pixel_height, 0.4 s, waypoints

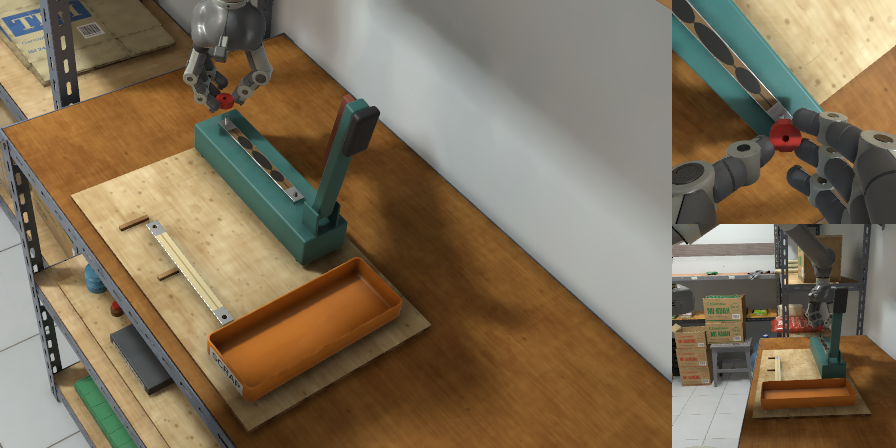R -75 948 1201, 0 100 0, -99 0 11, 17, tips 0 -21 175, 30 16 178, 0 20 179, -30 14 177. Base. Camera 1086, 8 72 69, 99 -11 0

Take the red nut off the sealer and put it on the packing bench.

R216077145499591500485t500505499i500496499m500492498r500501500 B500500500
